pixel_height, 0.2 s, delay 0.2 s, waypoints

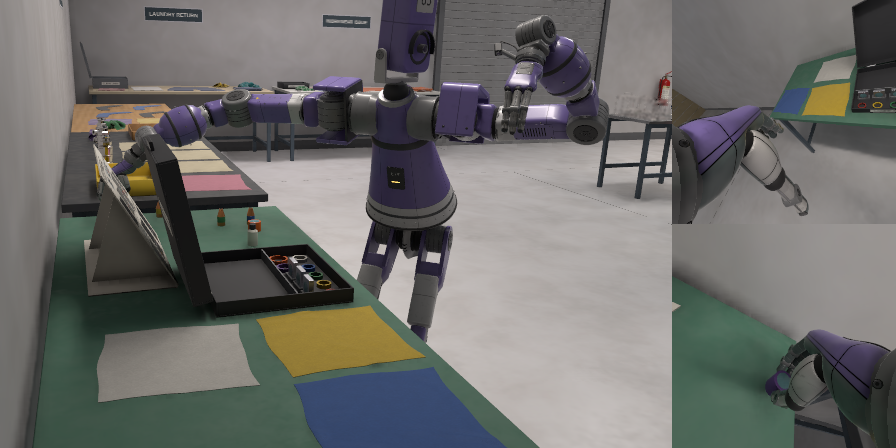R -655 507 1954, 0 100 0, -99 0 -14, 26, tips 16 26 124, 23 67 125, 7 66 125, -10 42 56. L 395 173 1470, 0 100 0, 41 0 91, 96, tips 15 12 123, 21 -106 124, 4 -106 125, -13 -107 122. Base. Camera 556, 1 27 96, 100 -3 0

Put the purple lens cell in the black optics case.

R119188099500500500485t500512497i500495499m499495498r500500500 L511123384500500500500 B500500500
